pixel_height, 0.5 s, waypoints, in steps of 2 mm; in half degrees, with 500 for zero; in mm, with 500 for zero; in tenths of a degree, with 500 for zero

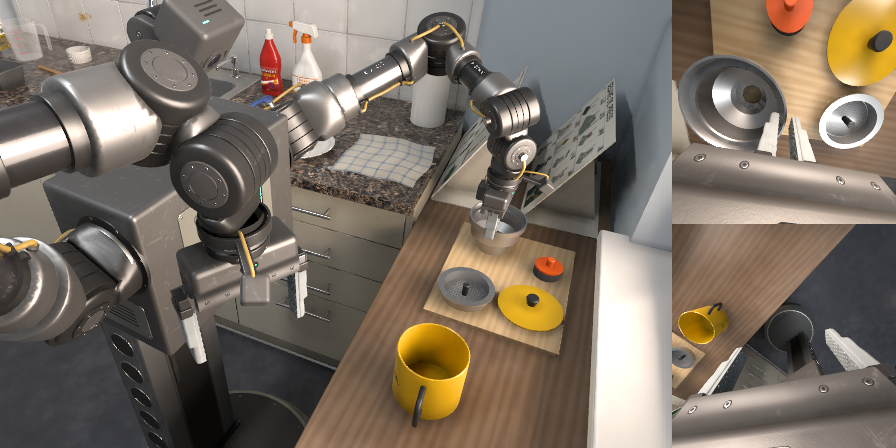R -92 431 383, 0 100 0, -84 0 -55, 110. L 351 680 888, 0 100 0, -48 0 -88, 16. Base. Camera 1629, 1 60 80, 100 -1 0

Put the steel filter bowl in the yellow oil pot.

R248325599 L490228477500500500484 B500500500
